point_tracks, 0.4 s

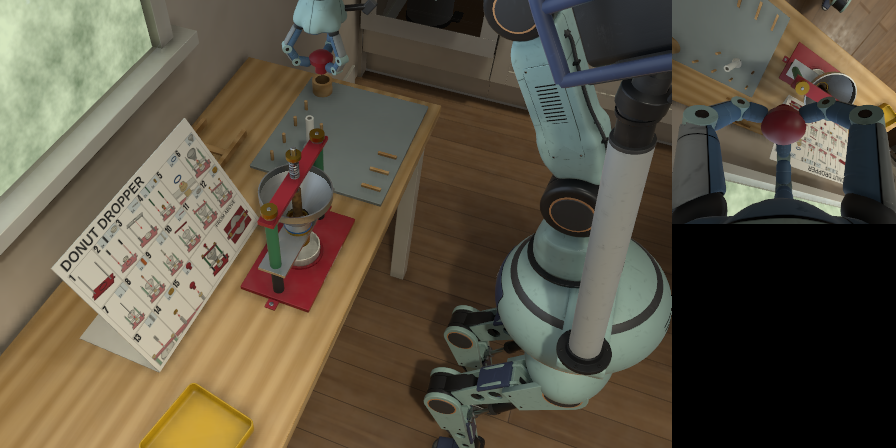R -29 -303 1202, -1 65 76, -36 71 -61, 37, tips 0 -27 132, 23 13 131, -22 12 131. Base. Camera 1120, 0 -64 -77
0: (319.1, 6.2, 1.111)
1: (325.5, 55.6, 1.219)
2: (314.2, 72.0, 1.185)
3: (0.000, -0.027, 0.132)
4: (0.023, 0.013, 0.131)
5: (-0.022, 0.012, 0.131)
base: (0.000, 0.000, 0.000)

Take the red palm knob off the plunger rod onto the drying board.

0: (333.2, 17.5, 1.206)
1: (336.7, 64.0, 1.310)
2: (329.1, 75.4, 1.285)
3: (0.000, -0.004, 0.117)
4: (-0.009, -0.005, 0.103)
5: (0.009, -0.003, 0.104)
